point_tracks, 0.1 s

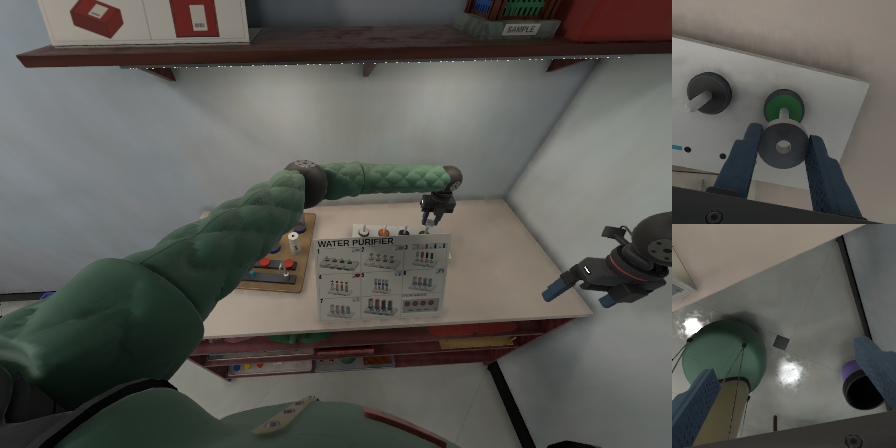R 535 165 527, 1 68 74, 99 8 -8, 110. L 373 -10 944, 1 67 74, 100 5 -6, 36. Base. Head 7 47. Camera 819, -1 -68 -74
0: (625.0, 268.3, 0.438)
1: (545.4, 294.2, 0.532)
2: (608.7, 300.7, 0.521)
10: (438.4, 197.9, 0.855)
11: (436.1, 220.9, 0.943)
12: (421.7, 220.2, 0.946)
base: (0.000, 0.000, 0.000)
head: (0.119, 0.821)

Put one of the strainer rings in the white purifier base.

0: (625.0, 268.4, 0.439)
1: (545.4, 294.2, 0.532)
2: (608.7, 300.7, 0.521)
10: (437.3, 201.8, 0.869)
11: (433.8, 224.1, 0.957)
12: (422.2, 223.5, 0.960)
